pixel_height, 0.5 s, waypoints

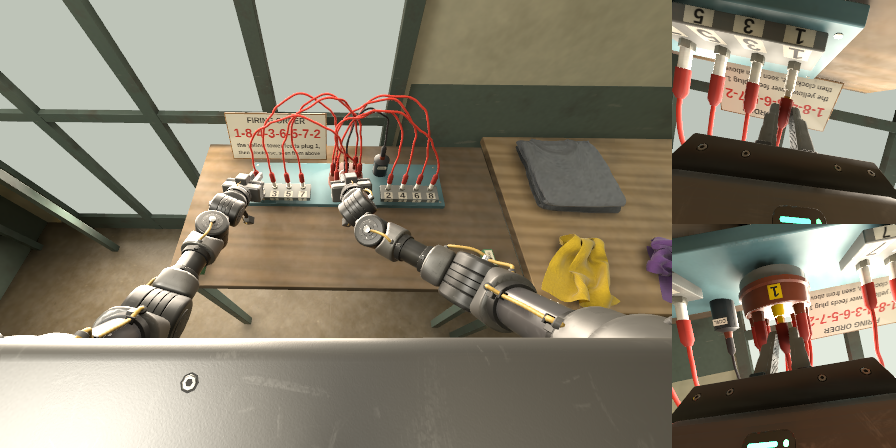R 33 686 562, -10 49 86, -99 0 -11, 16. L -258 712 590, 13 42 90, -99 0 15, 16. Base. Head 0 60. Camera 817, 0 87 50, 100 0 0

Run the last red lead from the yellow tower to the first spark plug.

R346182105499500500484 L257180080499500500484 B500500500
